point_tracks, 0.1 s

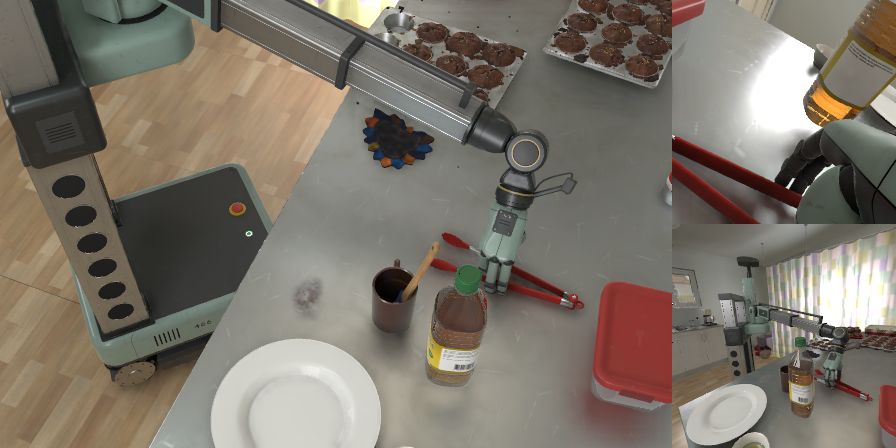R 302 89 1431, 8 64 76, -46 70 -54, 53, tips 15 13 124, 24 81 125, 6 81 125, -10 40 66. Camera 2045, -1 -61 -79
0: (508.7, 229.9, 1.340)
1: (509.9, 257.6, 1.451)
2: (496.0, 287.6, 1.411)
3: (0.015, 0.013, 0.124)
4: (0.024, 0.081, 0.125)
5: (0.006, 0.081, 0.125)
6: (-0.010, 0.040, 0.066)

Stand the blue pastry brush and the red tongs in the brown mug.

0: (508.0, 229.4, 1.340)
1: (508.8, 258.2, 1.450)
2: (495.9, 285.9, 1.413)
3: (0.015, 0.017, 0.124)
4: (0.024, 0.078, 0.125)
5: (0.007, 0.078, 0.125)
6: (-0.010, 0.040, 0.065)
